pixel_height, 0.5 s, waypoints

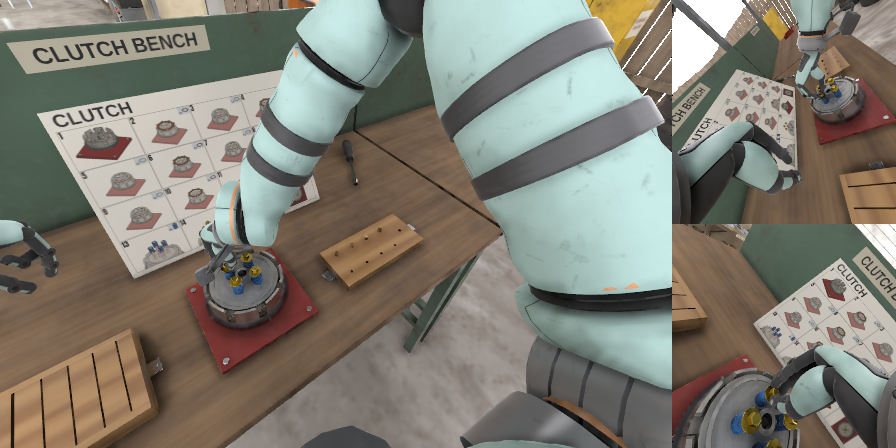R -176 422 310, -1 100 0, -75 -1 66, 5, tips 10 29 103, 20 46 105, 5 48 106. L -364 328 209, 1 100 0, -39 0 -92, 5, tips 13 -27 105, 13 -52 106, 6 -37 62. Base. Head -29 41. Camera 550, 3 71 70, 100 -5 0

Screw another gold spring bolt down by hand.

R225263126499608498495t503505498i500501500m500499498 L036277221500500500501t500500500i500500500m500500500 B500500500
